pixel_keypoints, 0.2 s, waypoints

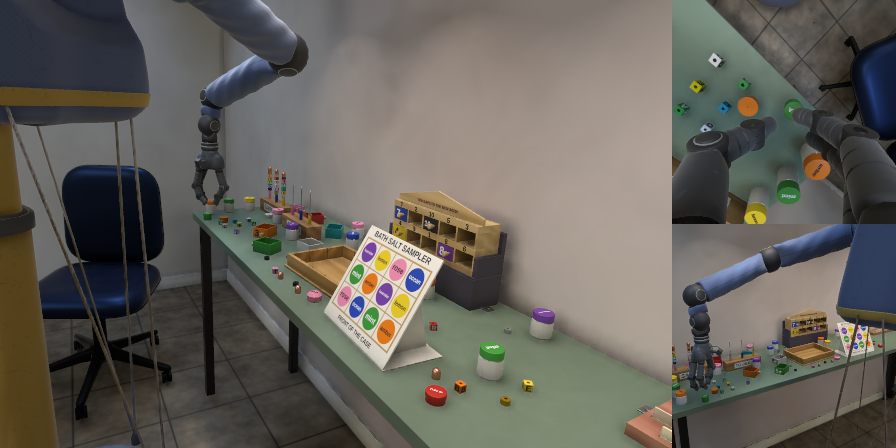R -454 -91 1683, -4 97 26, -93 -13 33, 26, tips 0 -20 177, 15 18 178, -15 38 178. Base. Camera 442, 4 -97 -26

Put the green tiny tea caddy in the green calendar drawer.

R374414500378464499372462502t500500500i500500500m500488500 B500500500
